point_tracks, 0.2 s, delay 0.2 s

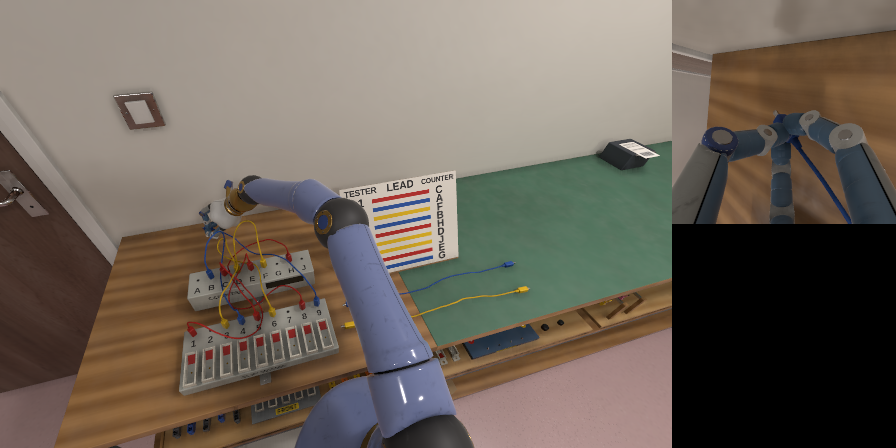R -382 9 909, -70 37 61, 67 64 38, 2, tips 0 -4 142, 11 1 145, -11 3 145. Base. Head -15 44. Camera 1509, 0 -72 -69
0: (227.6, 210.0, 0.836)
1: (205.7, 223.6, 0.905)
2: (211.7, 228.2, 0.913)
3: (0.000, -0.004, 0.142)
4: (0.011, 0.001, 0.145)
5: (-0.011, 0.003, 0.145)
base: (0.000, 0.000, 0.000)
head: (-0.264, 0.767)

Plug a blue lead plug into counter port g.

0: (227.4, 210.1, 0.835)
1: (203.4, 222.0, 0.902)
2: (213.7, 229.8, 0.916)
3: (0.000, 0.006, 0.136)
4: (-0.022, -0.008, 0.121)
5: (0.020, -0.007, 0.123)
base: (-0.013, 0.061, 0.002)
